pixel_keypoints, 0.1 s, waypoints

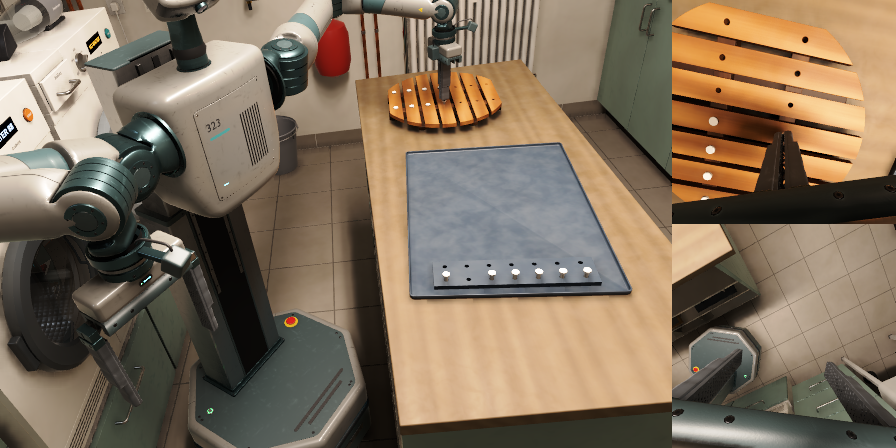R -220 177 720, 12 79 61, -56 56 -62, 128. L 333 -398 1651, 12 79 60, 31 54 -78, 3. Base. Camera 791, -12 -79 -60

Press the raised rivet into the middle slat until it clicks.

R306602500374641500293758500 L606261507609318505603313510 B500500500
